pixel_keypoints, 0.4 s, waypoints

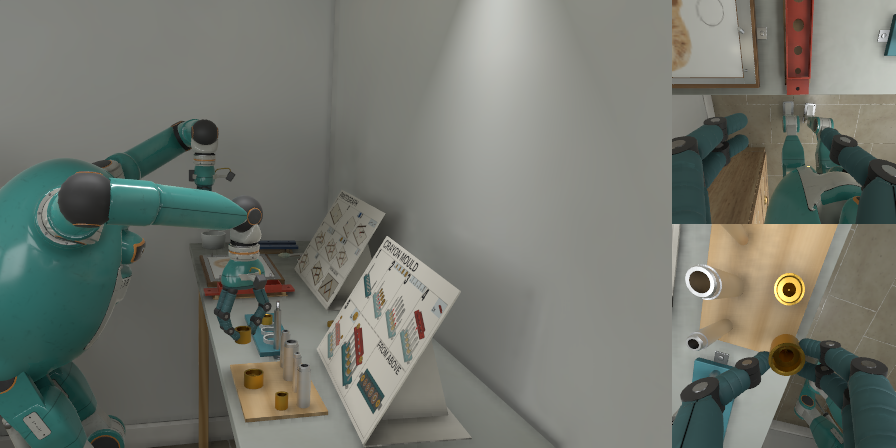R -185 210 1339, -3 98 19, -81 8 -59, 22, tips 0 -19 144, 12 22 146, -12 18 145. L -365 -17 1856, -4 98 19, 21 19 -96, 70, tips 0 44 146, 12 -43 147, -12 -43 147. Camera 1392, 4 -98 -19

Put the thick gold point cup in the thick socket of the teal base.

R418538610422615605412618613t500525487i500476490m500483493 L369425500t500500500i500500500m500500500
